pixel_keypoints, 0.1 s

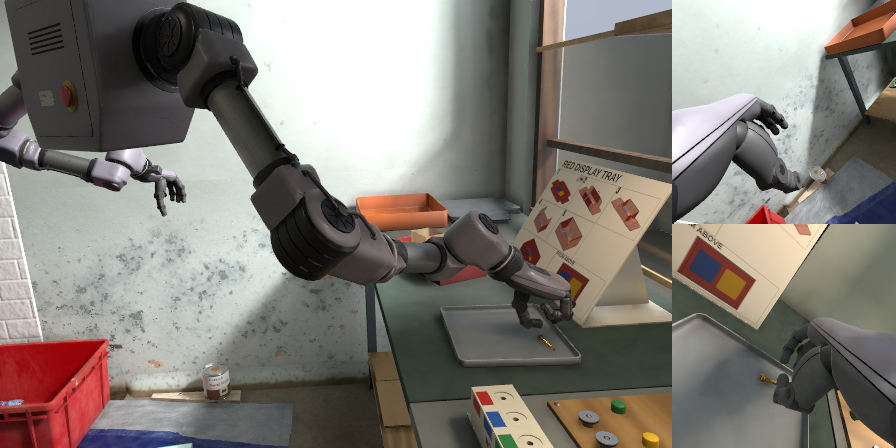R 373 181 887, 21 95 23, 98 -19 -11, 5, tips 15 32 109, 22 61 110, 5 43 74, -11 40 66, -27 37 59. L -476 -56 1465, 13 88 46, -29 47 -83, 70, tips 15 -4 124, 24 -89 125, 5 -89 125, -15 -90 122, -37 -90 109. Base. Camera 450, -5 -97 -25

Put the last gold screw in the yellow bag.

R700577506698673507716668507t501499500i500500500m500500500r500500500l500500500 L325413500328480500345460500t500499500i500500500m500500500r500500500l500500500 B500500500
